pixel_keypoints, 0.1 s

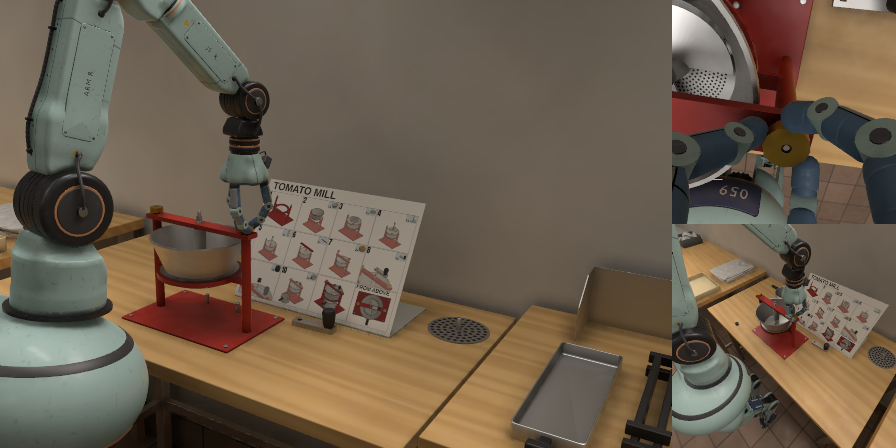R -185 2 1350, -3 96 27, 62 23 -75, 26, tips 0 -20 147, 22 -6 144, -5 20 144. Base. Camera 616, 3 -96 -27

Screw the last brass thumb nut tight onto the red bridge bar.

R409412499403495502416504496t500492499i508509501m488503501 B500500500
